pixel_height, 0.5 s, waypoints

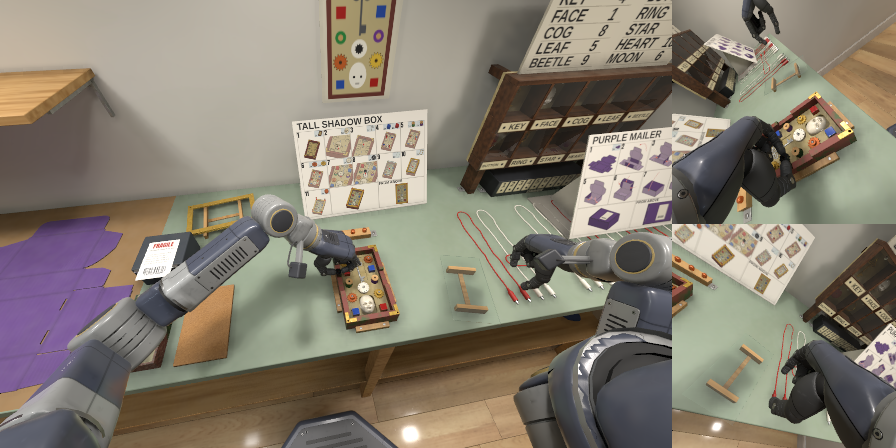R 391 477 298, 0 100 0, 3 0 100, 24, tips 15 19 124, 15 74 125, 7 43 74, -10 40 66, -21 39 59. L 6 542 341, 2 100 0, -98 2 -20, 3, tips 18 -33 106, 18 -59 108, 7 -44 64, -10 -42 58, -22 -41 53. Base. Camera 619, 0 74 68, 100 0 0

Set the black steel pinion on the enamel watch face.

R520272142500500500501t500500500i500499500m500500500r500500500l500500500 L363281043500502499497t500497499i500505498m500500500r500500500l500500500
